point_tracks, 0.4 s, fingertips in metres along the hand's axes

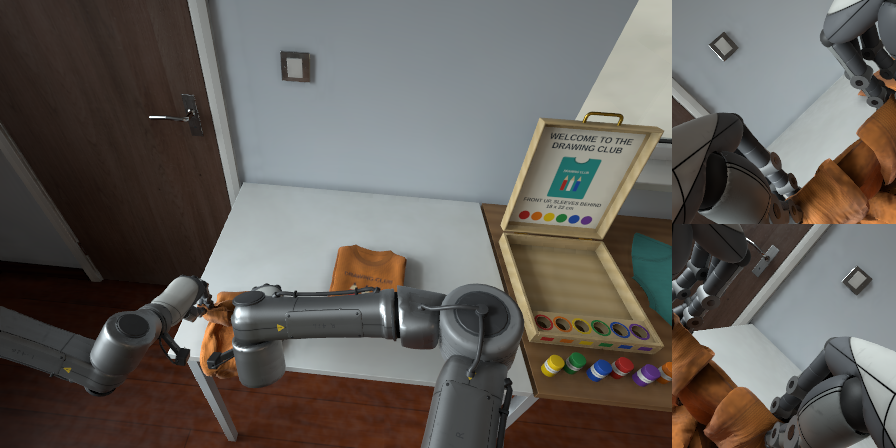R -150 198 825, 0 40 92, -11 -91 40, 0, tips 17 41 135, 26 56 136, 10 56 137, -11 51 132. L -295 183 830, 1 40 92, -31 87 -38, 0, tips 17 -41 135, 26 -55 136, 6 -57 137, -12 -51 131. Base. Camera 863, 4 -72 -70
0: (257.3, 300.6, 0.715)
1: (267.8, 316.4, 0.821)
2: (267.5, 307.4, 0.829)
3 thumb: (0.017, 0.041, 0.135)
4 index: (0.026, 0.056, 0.136)
5 middle: (0.010, 0.056, 0.137)
6 ring: (-0.011, 0.051, 0.132)
10: (182.8, 292.4, 0.720)
11: (201.2, 308.9, 0.826)
12: (205.2, 300.4, 0.834)
13 thumb: (0.017, -0.041, 0.135)
14 index: (0.026, -0.055, 0.136)
15 middle: (0.006, -0.057, 0.137)
16 ring: (-0.012, -0.051, 0.131)
base: (0.000, 0.000, 0.000)

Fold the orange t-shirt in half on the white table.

0: (253.4, 333.4, 0.714)
1: (265.9, 336.8, 0.827)
2: (265.3, 327.6, 0.832)
3 thumb: (0.022, 0.077, 0.119)
4 index: (0.020, 0.036, 0.127)
5 middle: (0.006, 0.042, 0.130)
6 ring: (-0.011, 0.052, 0.131)
10: (180.7, 324.9, 0.720)
11: (201.3, 328.6, 0.833)
12: (204.8, 319.8, 0.838)
13 thumb: (0.021, -0.075, 0.119)
14 index: (0.020, -0.035, 0.127)
15 middle: (0.006, -0.046, 0.131)
16 ring: (-0.012, -0.052, 0.131)
